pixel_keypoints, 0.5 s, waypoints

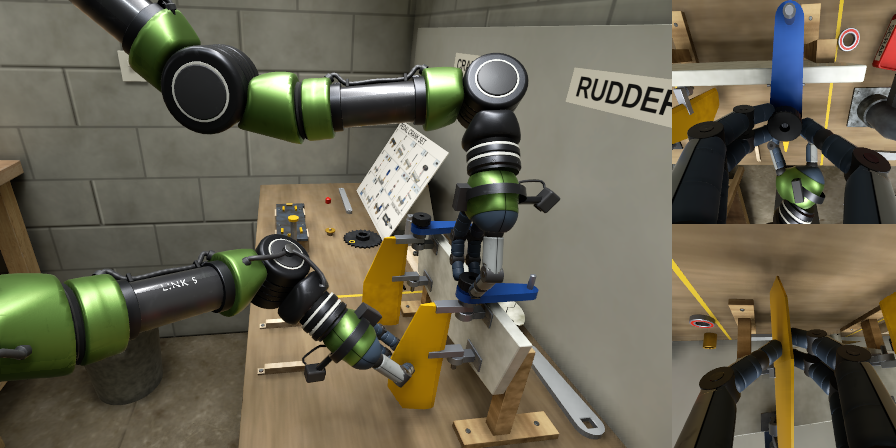R 96 203 585, 67 50 55, -37 -42 83, 2, tips 0 -9 145, 12 11 146, -12 8 147. L 180 72 536, -4 88 47, 1 47 -88, 22, tips 0 22 144, 12 -17 146, -12 -16 145. Base. Camera 539, 3 -90 -43

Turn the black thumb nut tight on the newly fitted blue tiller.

R511664498568714501562701495t500512495i500486494m500485492 L651455499633587512634571485t500470486i500528487m500522491 B500500500
